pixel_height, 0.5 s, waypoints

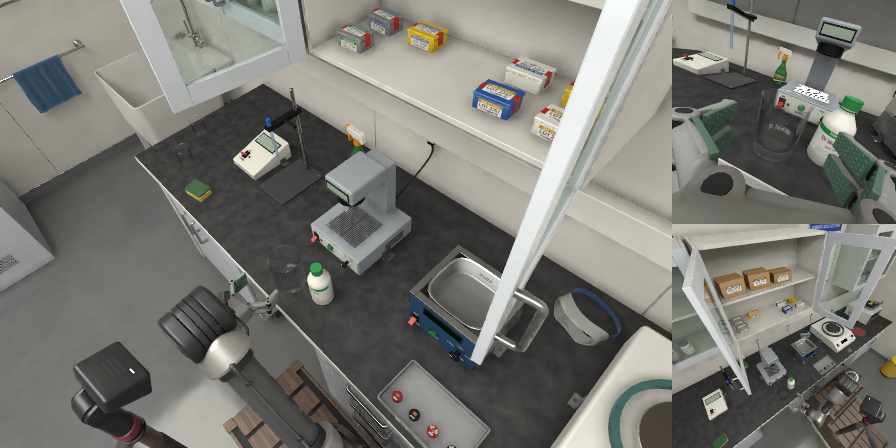R -336 1086 664, 52 22 83, 85 1 -53, 112. Camera 1219, -8 77 63, 100 10 0

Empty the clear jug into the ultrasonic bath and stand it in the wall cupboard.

R267282119500500500501
